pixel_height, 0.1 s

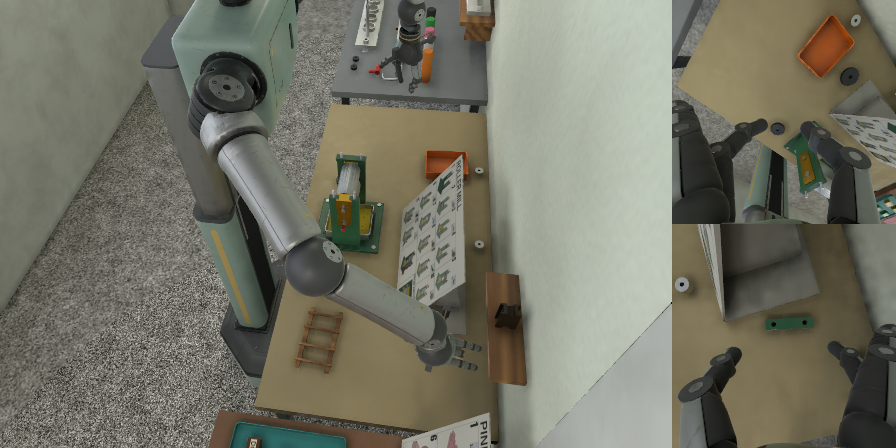R 190 1185 547, 15 89 43, 94 0 -34, 101, tips 0 -60 145, 23 100 131, 0 59 146, -23 101 130. L 169 953 1294, 0 100 -1, 49 0 -87, 38, tips 0 29 145, 23 -100 131, 0 -27 147, -23 -103 129. Base. Camera 1277, -4 78 62, 100 5 0

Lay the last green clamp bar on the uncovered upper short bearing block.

R438344071500502500501t500500500i500504496m500500499r500502499 L405082324500500500499t500500500i500497497m500500500r500499500
